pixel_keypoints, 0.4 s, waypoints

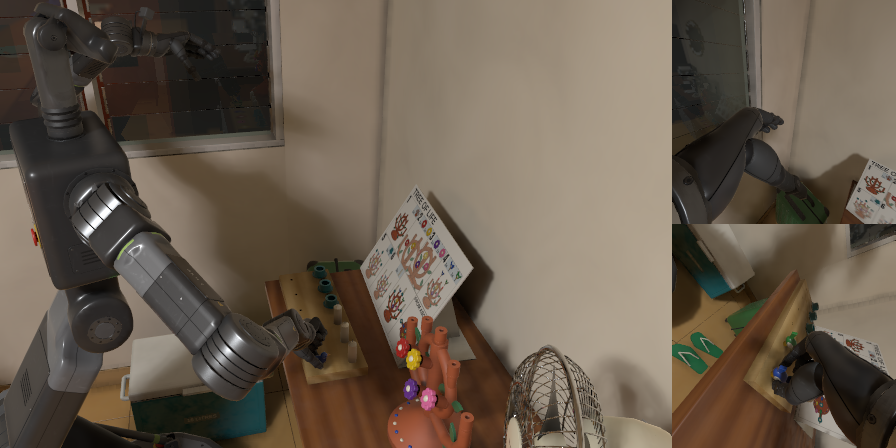R -43 304 1349, 47 71 53, -24 -47 85, 8, tips 15 29 124, 16 60 126, 7 44 71, -10 40 62, -21 40 57. L -333 -411 1531, 75 58 32, -28 72 -64, 96, tips 15 12 123, 21 -106 124, 4 -106 125, -13 -107 122, -28 -104 102. Base. Camera 971, 1 -87 -49

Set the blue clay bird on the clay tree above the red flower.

R453645496480698499479690494t500509498i502490497m500500496r500500496l501501497 B500500500
